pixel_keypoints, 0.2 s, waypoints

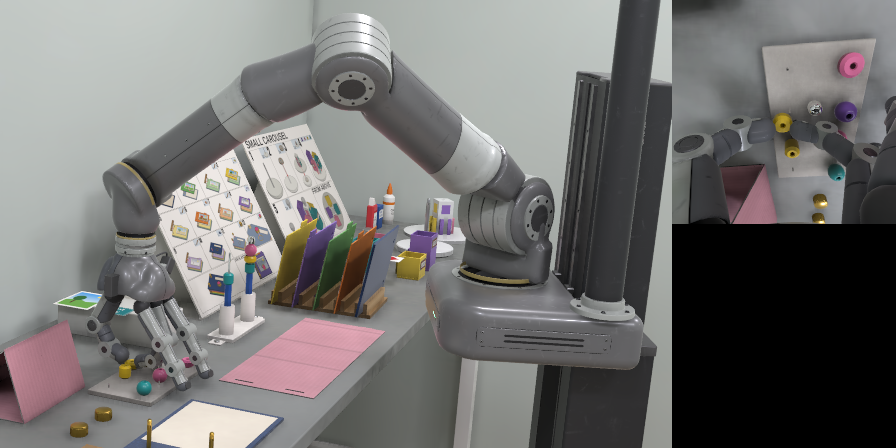R -313 213 1615, -7 98 21, 90 15 -42, 14, tips 0 -21 158, 30 113 166, 0 16 161, -30 113 167. Camera 580, 7 -98 -21

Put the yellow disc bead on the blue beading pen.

R310549513302658511313661516t500504498i500488507m500495498r500492505
